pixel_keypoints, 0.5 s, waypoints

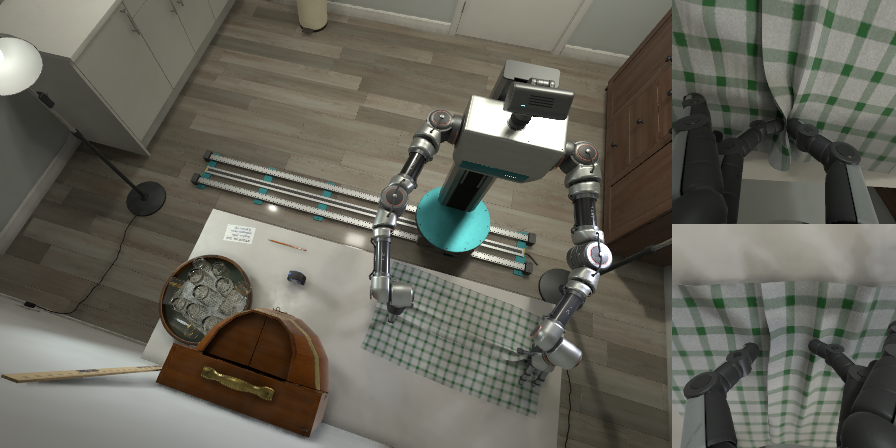R 224 326 1449, 3 40 92, 31 -88 37, 53, tips 0 -37 145, 23 102 130, 0 34 146, -23 98 133. L 712 499 1365, 2 42 91, 31 -87 39, 0, tips 0 11 143, 23 -87 142, 0 -7 143, -23 -78 145. Base. Camera 2272, -3 -40 -92

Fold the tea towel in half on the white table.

R560615506554640504558609507t500499500i500501499m500500500r500506494 L708697500t500483492i500495496m500525485r500496498 B500500500
